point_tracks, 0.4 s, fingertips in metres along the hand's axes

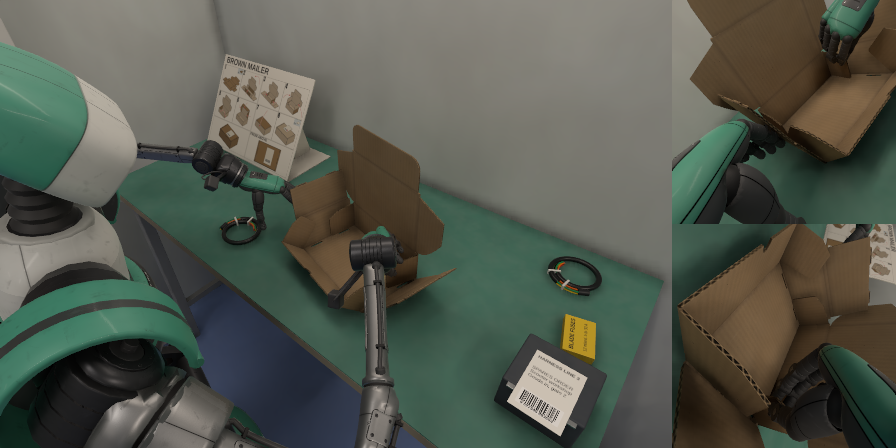R 113 92 843, 59 44 68, -48 -48 73, 0, tips 18 39 124, 21 53 124, 4 51 125, -11 39 116, -28 50 109. L -128 -12 982, 30 82 49, -95 29 11, 90, tips 15 6 124, 21 -99 125, 4 -100 125, -12 -100 121, -28 -99 105. Base. Camera 668, -5 -77 -63
0: (357.3, 244.3, 0.761)
1: (392.1, 270.2, 0.836)
2: (386.5, 264.7, 0.850)
3 thumb: (0.018, 0.039, 0.124)
4 index: (0.021, 0.053, 0.124)
5 middle: (0.004, 0.051, 0.125)
6 ring: (-0.011, 0.039, 0.116)
7 little: (-0.028, 0.050, 0.109)
10: (262.7, 174.4, 0.924)
11: (260.7, 224.6, 0.988)
12: (303.5, 211.5, 0.976)
13 thumb: (0.015, 0.006, 0.124)
14 index: (0.021, -0.099, 0.125)
15 middle: (0.004, -0.100, 0.125)
16 ring: (-0.012, -0.100, 0.121)
17 little: (-0.028, -0.099, 0.105)
base: (0.000, 0.000, 0.000)

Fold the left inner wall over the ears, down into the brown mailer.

0: (359.2, 247.0, 0.767)
1: (392.7, 273.7, 0.841)
2: (387.1, 268.2, 0.856)
3 thumb: (0.017, 0.054, 0.118)
4 index: (0.021, 0.046, 0.122)
5 middle: (0.005, 0.046, 0.123)
6 ring: (-0.013, 0.048, 0.122)
7 little: (-0.027, 0.050, 0.109)
10: (265.8, 182.9, 0.899)
11: (264.6, 235.3, 0.958)
12: (306.7, 214.8, 0.973)
